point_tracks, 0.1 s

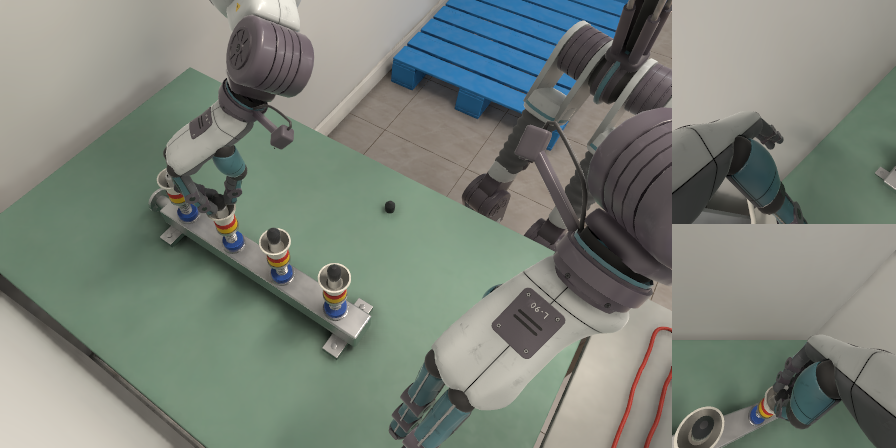R -185 -41 760, 2 56 83, -98 16 -9, 8, tips 20 39 153, 35 68 155, 8 66 153. L 119 149 465, 2 55 83, 77 -54 35, 119, tips 21 13 152, 30 -130 154, 6 -130 154. Base. Camera 794, -2 -55 -83
0: (195.3, 142.4, 0.660)
1: (224.2, 195.3, 0.761)
2: (206.3, 198.1, 0.758)
3: (0.020, 0.039, 0.153)
4: (0.035, 0.068, 0.155)
5: (0.008, 0.066, 0.153)
10: (492.5, 334.1, 0.365)
11: (508.0, 334.9, 0.489)
12: (408.3, 431.1, 0.441)
13: (0.021, 0.013, 0.152)
14: (0.030, -0.130, 0.154)
15: (0.006, -0.130, 0.154)
base: (0.000, 0.000, 0.000)

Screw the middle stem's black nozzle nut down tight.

0: (195.8, 143.8, 0.659)
1: (221.3, 198.4, 0.757)
2: (209.3, 195.7, 0.761)
3: (0.024, 0.052, 0.150)
4: (0.032, 0.060, 0.152)
5: (0.008, 0.062, 0.151)
10: (492.3, 335.2, 0.365)
11: (507.8, 335.6, 0.489)
12: (408.0, 431.8, 0.441)
